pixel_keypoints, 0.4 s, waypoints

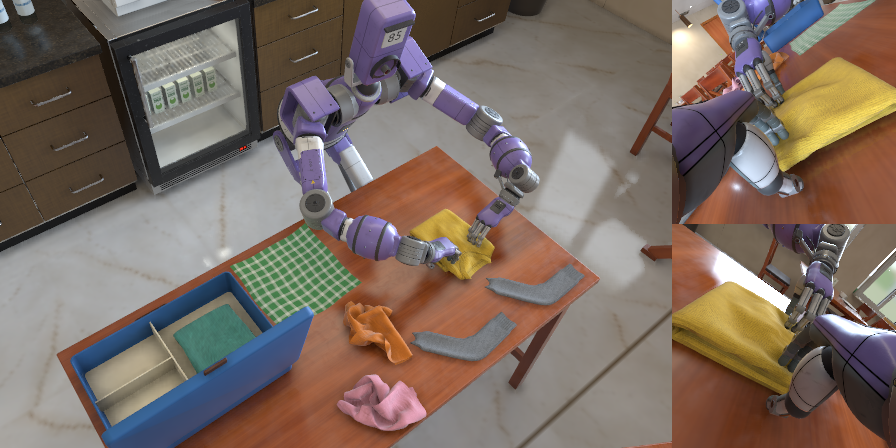R 312 109 1828, 17 53 83, 83 -53 17, 41, tips 15 19 124, 21 75 125, 4 75 126, -13 76 122. L 443 35 1895, -20 74 65, 71 -35 61, 51, tips 15 -14 125, 21 -80 125, 4 -80 126, -13 -81 121. Base. Camera 1486, 3 -64 -77

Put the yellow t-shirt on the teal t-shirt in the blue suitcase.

R601524503593563502611544503t500501500i500499500m500500500r500500500 L653474502646510504632524501t500500500i500500500m500500500r500500500 B500500500
